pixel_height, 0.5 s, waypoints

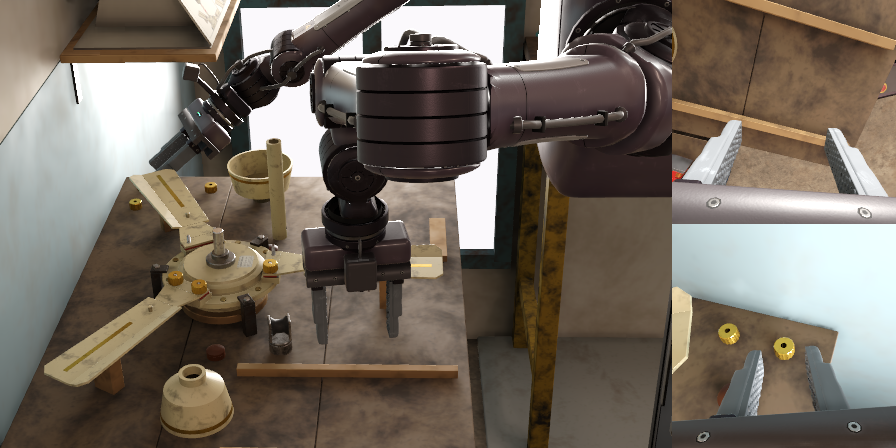R -313 826 1614, -77 58 -27, -33 1 94, 34. L 1 718 1002, 0 100 1, 99 0 12, 67. Base. Camera 861, -2 50 86, 100 3 0

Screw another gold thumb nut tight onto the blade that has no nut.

R145179017501500500500 L356327142 B500500500
